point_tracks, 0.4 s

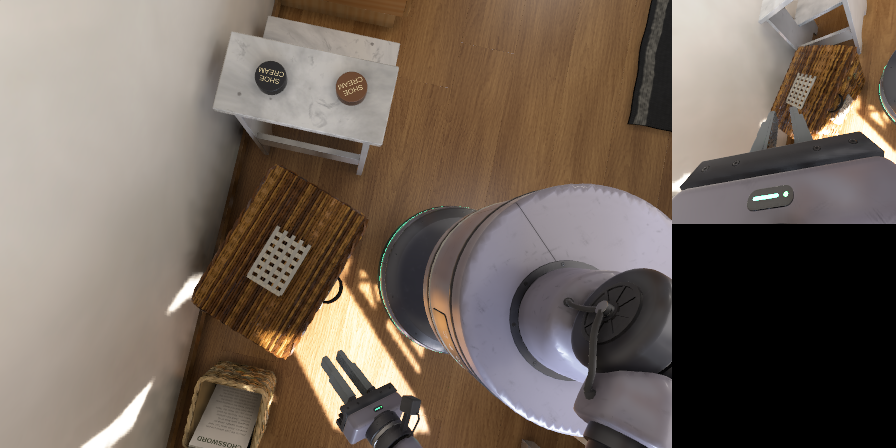R -3 264 805, -54 -51 67, 82 -16 54, 23. Camera 1441, -1 -7 -100
0: (370.8, 411.8, 0.725)
1: (324.1, 364.6, 0.794)
2: (342.7, 357.1, 0.817)

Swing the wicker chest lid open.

0: (363.2, 375.5, 0.798)
1: (334.5, 333.9, 0.893)
2: (352.1, 336.3, 0.911)
